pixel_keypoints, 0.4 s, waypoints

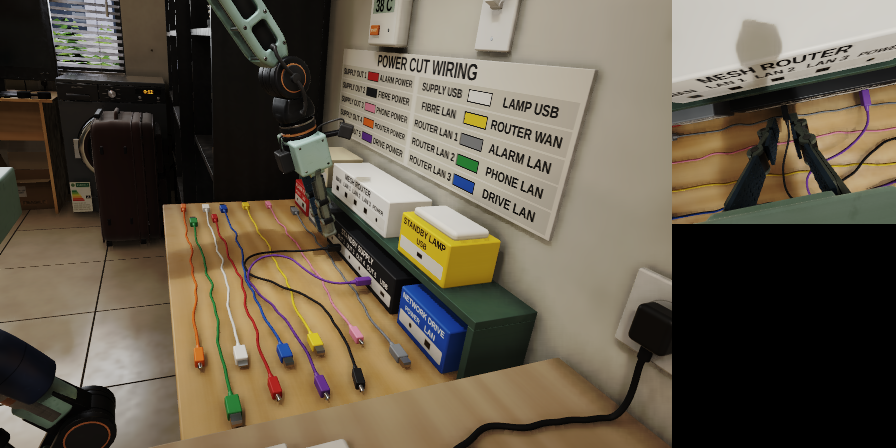R -22 -2 871, 22 85 48, 42 36 -83, 20. Camera 1129, 8 -93 -36

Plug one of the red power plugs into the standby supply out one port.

R449378492457459499469467507
